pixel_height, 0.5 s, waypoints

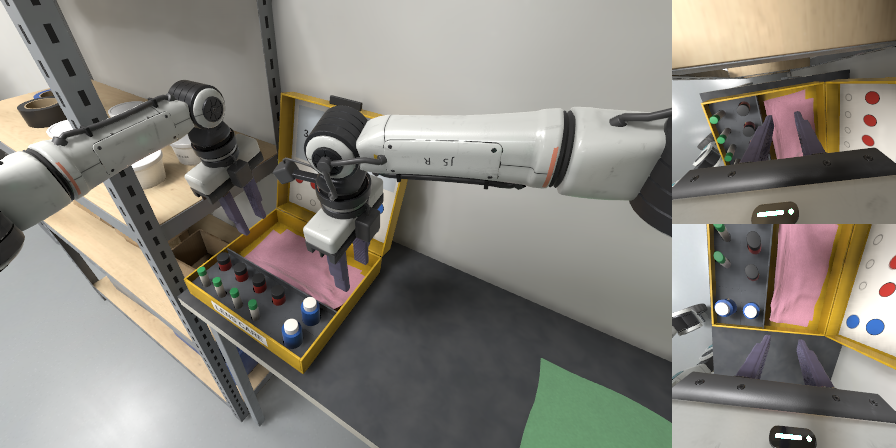R 27 422 364, 9 98 15, 56 -18 81, 50. L -174 436 509, 11 98 15, 55 -19 81, 39. Base. Head 3 41. Camera 551, 0 66 75, 100 0 0

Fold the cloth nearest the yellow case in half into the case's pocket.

R406291123495488502500 L262223089503500499489 B500500500 E500500
